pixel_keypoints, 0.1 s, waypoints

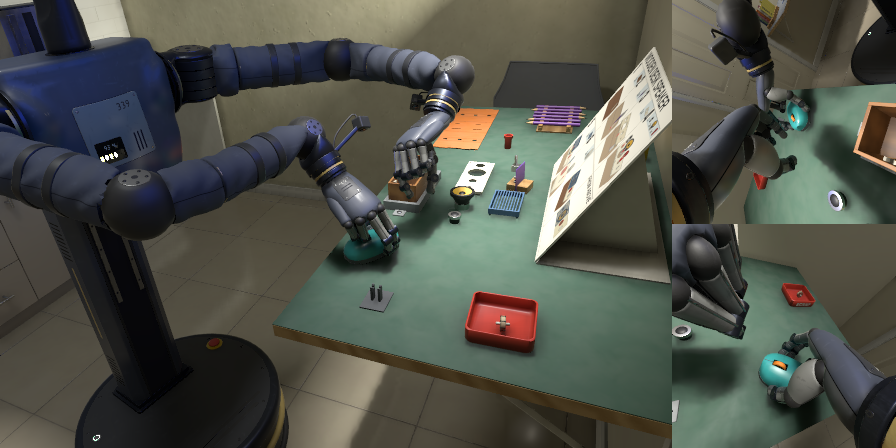R 78 26 887, 35 74 57, 48 38 -79, 50, tips 17 14 124, 24 78 125, 7 79 125, -10 43 56, -22 42 51. L 153 -64 904, 16 98 9, 88 -18 45, 18, tips 15 -24 124, 15 -70 125, 6 -44 74, -10 -40 66, -22 -39 59. Camera 491, -9 -87 -49

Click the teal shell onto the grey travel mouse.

R521446502534514496551533509t501527495i499486498m499486497r501499501l500500500 L572348500589445498575449501t500500500i500500500m500500500r500499499l501500500
